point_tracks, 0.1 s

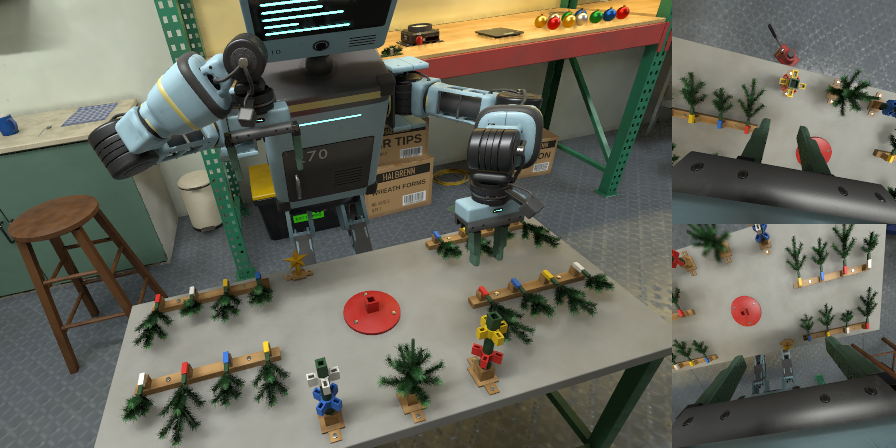R -133 -110 770, 9 82 56, -97 21 -15, 110. L 286 60 734, 12 88 46, -97 21 -15, 38. Base. Camera 769, -9 -82 -56
0: (256.1, 108.1, 0.703)
1: (300.5, 161.7, 0.779)
2: (235.9, 173.9, 0.760)
10: (489.3, 197.2, 0.679)
11: (471.4, 258.1, 0.729)
12: (499.1, 251.4, 0.738)
base: (0.000, 0.000, 0.000)

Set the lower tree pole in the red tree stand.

0: (256.1, 107.6, 0.703)
1: (300.5, 161.2, 0.779)
2: (235.9, 173.4, 0.760)
10: (493.5, 227.1, 0.675)
11: (478.6, 289.4, 0.716)
12: (506.7, 282.2, 0.724)
